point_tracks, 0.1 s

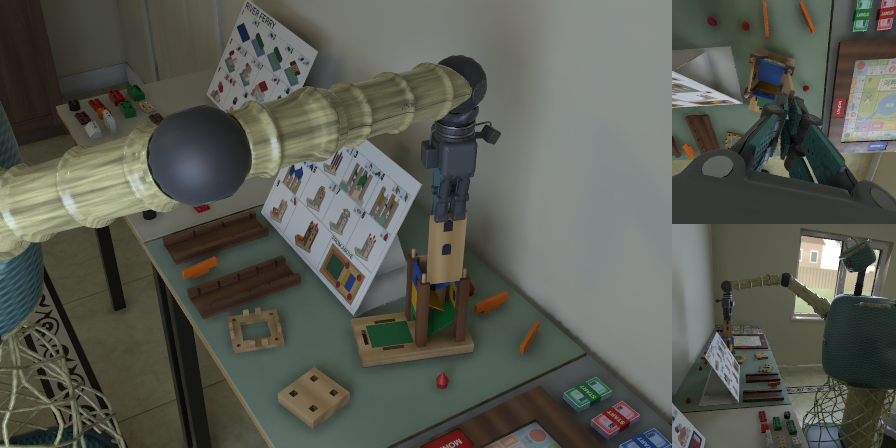R 189 -25 1425, 2 81 58, 17 57 -80, 4. Base. Camera 1140, -2 -81 -58
0: (452.2, 146.3, 1.356)
1: (445.7, 204.3, 1.435)
2: (449.7, 212.4, 1.416)
base: (0.000, 0.000, 0.000)

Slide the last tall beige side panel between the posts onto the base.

0: (452.0, 153.2, 1.363)
1: (445.9, 211.3, 1.440)
2: (449.2, 218.0, 1.424)
